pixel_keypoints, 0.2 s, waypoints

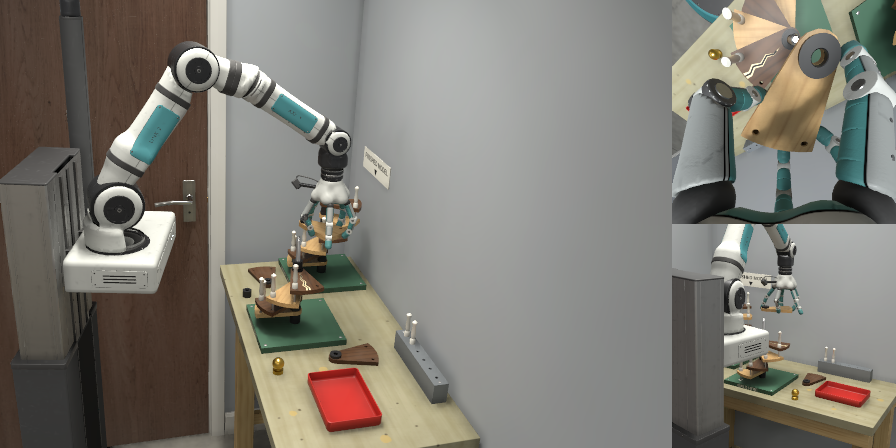R -21 17 1808, -7 92 39, 94 -7 32, 76, tips 0 -45 146, 89 -29 145, 28 39 146, -27 37 146, -97 -31 142. Base. Camera 1017, 7 -92 -38

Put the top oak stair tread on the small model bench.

R504464519487527520515523518t500520493i500500500m488484495r512486495l498499498 B500500500
